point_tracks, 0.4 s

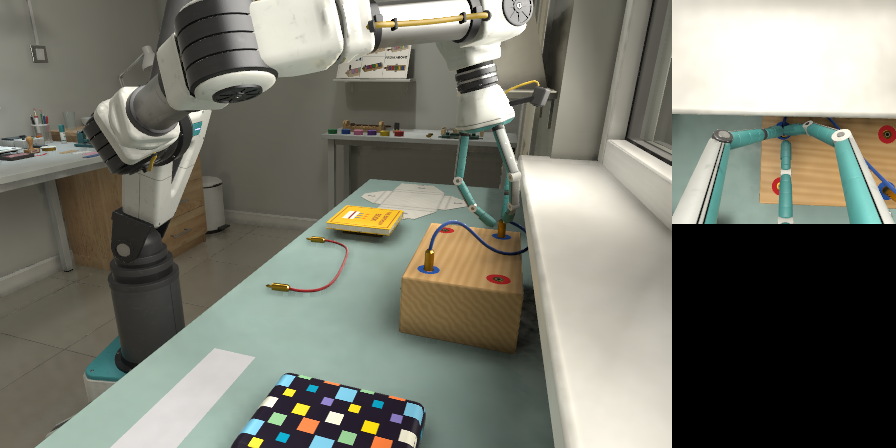R 267 -13 721, 26 94 23, -73 35 -59, 9, tips 0 -8 200, 8 1 198, -13 11 202. Base. Camera 340, 0 -95 -32
0: (487.7, 141.8, 0.693)
1: (505.9, 212.1, 0.729)
2: (496.7, 218.2, 0.712)
3: (0.000, -0.008, 0.200)
4: (0.008, 0.001, 0.198)
5: (-0.013, 0.011, 0.202)
base: (0.000, 0.000, 0.000)

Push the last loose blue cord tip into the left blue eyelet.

0: (488.4, 142.6, 0.695)
1: (504.5, 213.8, 0.729)
2: (497.7, 218.1, 0.717)
3: (0.000, 0.009, 0.194)
4: (0.003, 0.001, 0.197)
5: (-0.008, 0.003, 0.199)
